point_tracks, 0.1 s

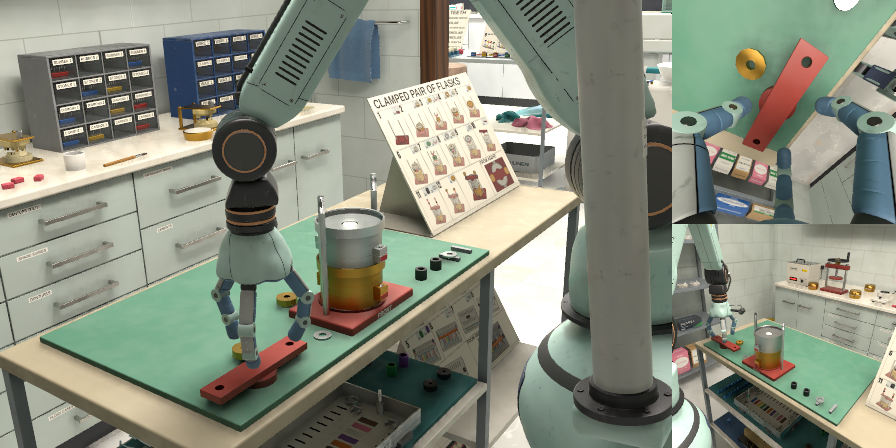R -95 145 921, 3 94 33, 80 17 -57, 74, tips 0 -45 146, 39 22 146, -39 23 147. Base. Camera 499, -4 -95 -32
0: (252.8, 249.5, 0.882)
1: (232.7, 328.5, 0.948)
2: (288.1, 348.0, 0.895)
3: (0.000, -0.045, 0.146)
4: (0.039, 0.022, 0.146)
5: (-0.039, 0.023, 0.147)
base: (0.000, 0.000, 0.000)

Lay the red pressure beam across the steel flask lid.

0: (253.0, 253.0, 0.884)
1: (232.8, 331.6, 0.951)
2: (288.1, 351.3, 0.897)
5: (-0.039, 0.023, 0.146)
